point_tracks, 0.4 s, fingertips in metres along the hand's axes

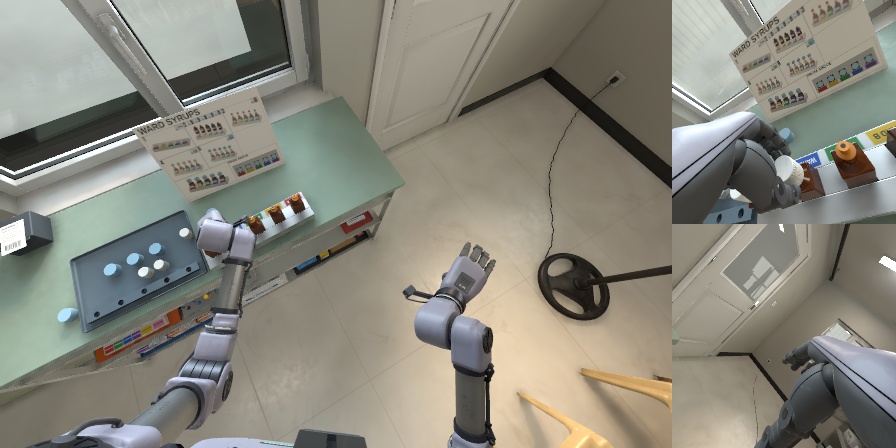R 325 111 677, 42 0 91, 49 -84 -23, 96, tips 15 -12 123, 26 105 124, 5 106 125, -16 106 122, -40 102 103. L -352 20 833, 2 36 93, 69 67 -27, 38, tips 15 -20 124, 23 -73 125, 5 -73 125, -11 -40 66, -27 -38 59. Base. Camera 916, 0 -36 -93
0: (458.6, 272.8, 0.568)
1: (444.9, 282.1, 0.690)
2: (471.1, 246.8, 0.664)
3 thumb: (0.015, -0.012, 0.123)
4 index: (0.026, 0.105, 0.124)
5 middle: (0.005, 0.106, 0.125)
6 ring: (-0.016, 0.106, 0.122)
7 little: (-0.040, 0.102, 0.103)
10: (209.5, 214.7, 0.721)
11: (232.2, 235.2, 0.825)
12: (221.9, 223.2, 0.841)
13 thumb: (0.015, -0.020, 0.124)
14 index: (0.023, -0.073, 0.125)
15 middle: (0.005, -0.073, 0.125)
16 ring: (-0.011, -0.040, 0.066)
17 little: (-0.027, -0.038, 0.059)
base: (0.000, 0.000, 0.000)

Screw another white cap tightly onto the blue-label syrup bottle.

0: (458.5, 272.7, 0.568)
1: (444.7, 282.0, 0.690)
2: (470.9, 246.7, 0.664)
10: (209.9, 214.2, 0.722)
11: (235.8, 228.2, 0.834)
12: (217.8, 229.3, 0.833)
16 ring: (-0.011, -0.041, 0.066)
